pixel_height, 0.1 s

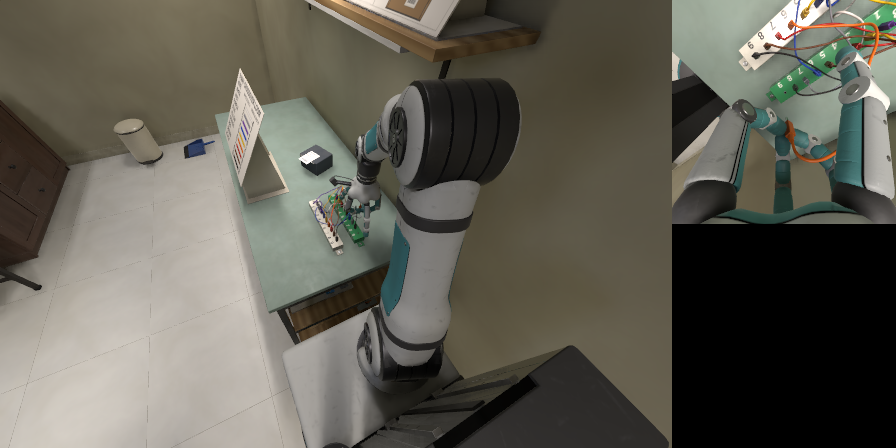R 86 625 557, -3 100 2, 91 2 42, 3, tips 0 -9 132, 89 -29 146, 6 11 133, -5 4 128, -89 -29 145. Base. Head -25 51. Camera 780, 0 78 63, 100 0 0

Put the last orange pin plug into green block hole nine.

R360217124500501500497t500508494i500500500m495490493r503499498l500500500 B500500500
